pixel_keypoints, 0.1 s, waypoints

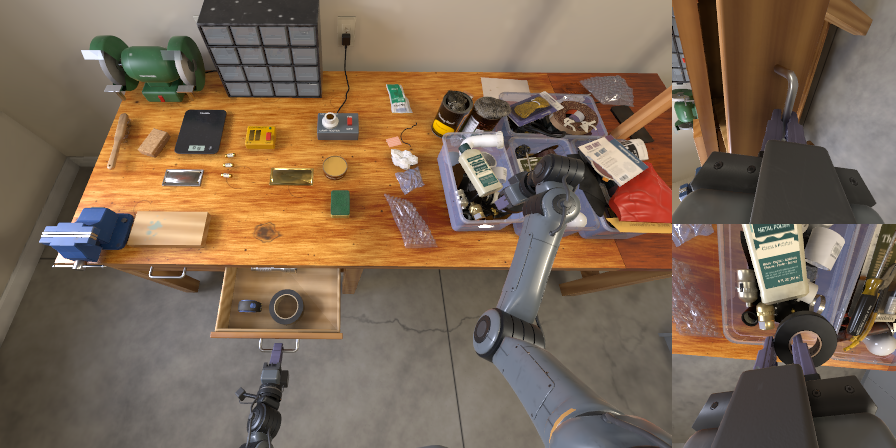R 481 -62 787, 8 22 97, 93 -36 1, 25. L -186 404 899, 0 -54 84, 0 84 54, 10. Base. Head -8 67. Camera 1020, 0 -39 -92

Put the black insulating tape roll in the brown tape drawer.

R693445498664468499671465498 L435746495442691494441685500 B500500500 E501500
